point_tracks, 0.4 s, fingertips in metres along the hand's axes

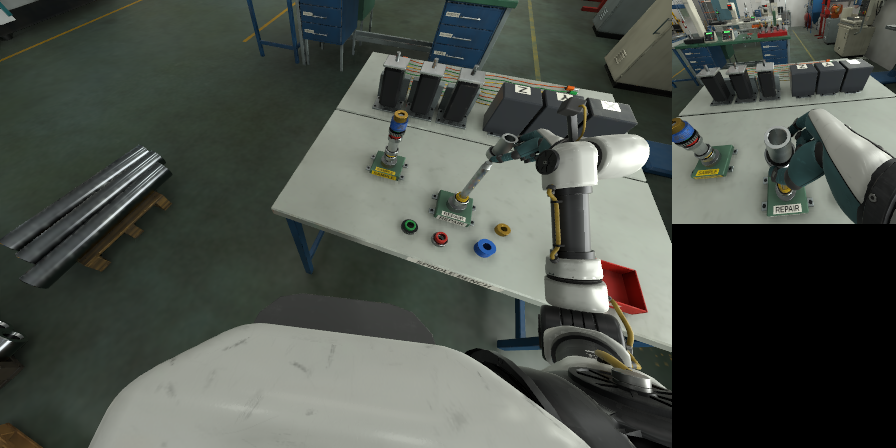R 437 -190 595, -47 2 88, 67 -64 37, 29, tips 15 16 124, 15 75 125, 6 45 62, -10 42 56, -22 42 51. Base. Camera 693, 0 -51 -86
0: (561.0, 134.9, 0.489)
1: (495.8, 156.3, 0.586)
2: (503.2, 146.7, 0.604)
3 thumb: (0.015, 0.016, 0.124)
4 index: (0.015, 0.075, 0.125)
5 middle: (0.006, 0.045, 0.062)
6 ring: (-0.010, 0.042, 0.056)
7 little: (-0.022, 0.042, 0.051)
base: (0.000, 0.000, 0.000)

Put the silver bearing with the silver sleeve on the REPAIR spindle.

0: (554.0, 139.7, 0.500)
1: (492.3, 158.5, 0.599)
2: (497.2, 151.9, 0.612)
3 thumb: (0.017, 0.042, 0.118)
4 index: (0.018, 0.051, 0.119)
5 middle: (0.006, 0.045, 0.063)
7 little: (-0.021, 0.042, 0.051)
